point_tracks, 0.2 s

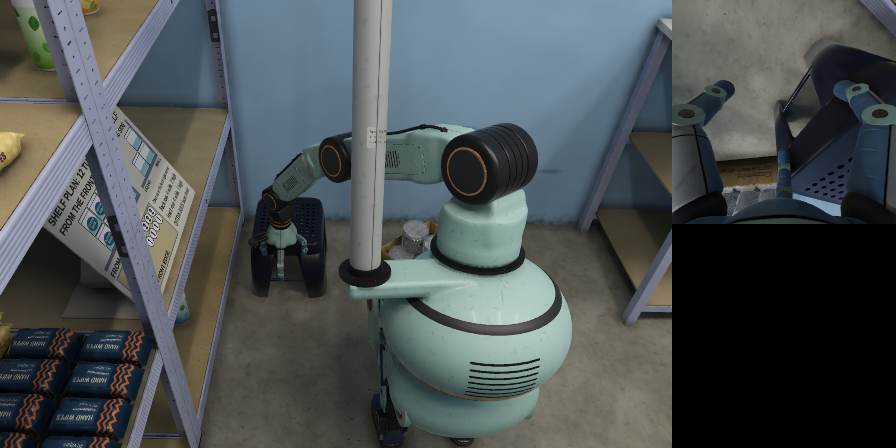R -160 110 1673, -3 74 67, 0 -67 75, 120, tips 0 -68 147, 59 34 147, -59 34 147. Base. Camera 1393, 2 -75 -66
0: (280.5, 230.1, 1.593)
1: (280.2, 276.4, 1.621)
2: (283.7, 243.2, 1.725)
3: (0.000, -0.068, 0.147)
4: (0.059, 0.034, 0.147)
5: (-0.059, 0.034, 0.147)
base: (0.000, 0.000, 0.000)

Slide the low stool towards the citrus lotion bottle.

0: (280.5, 228.8, 1.597)
1: (280.2, 275.0, 1.625)
2: (283.7, 241.8, 1.730)
4: (0.058, 0.036, 0.146)
5: (-0.059, 0.035, 0.147)
